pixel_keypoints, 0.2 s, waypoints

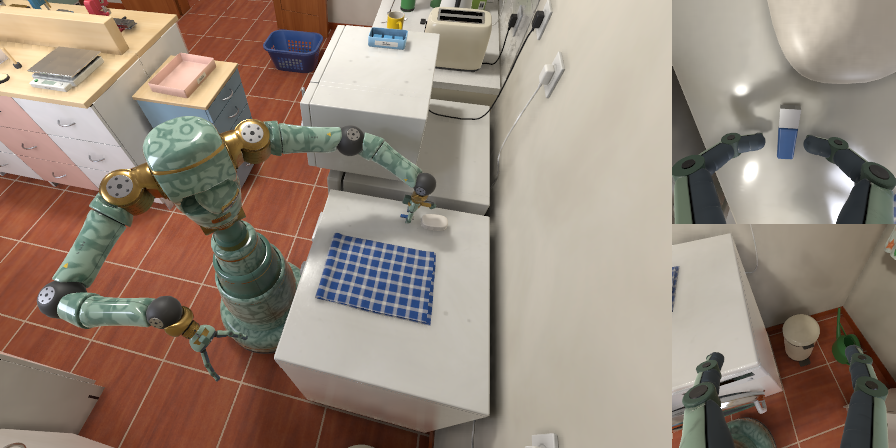R -236 296 753, 71 65 28, -48 74 -47, 83, tips 0 -50 96, 0 49 97. L 239 -26 1134, -11 52 84, -23 81 -53, 24, tips 0 18 84, 0 -17 84. Camera 1784, -3 -56 -83

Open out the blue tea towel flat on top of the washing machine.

R350651500i500500500 L581454498569496495570477500t500501500i500500500
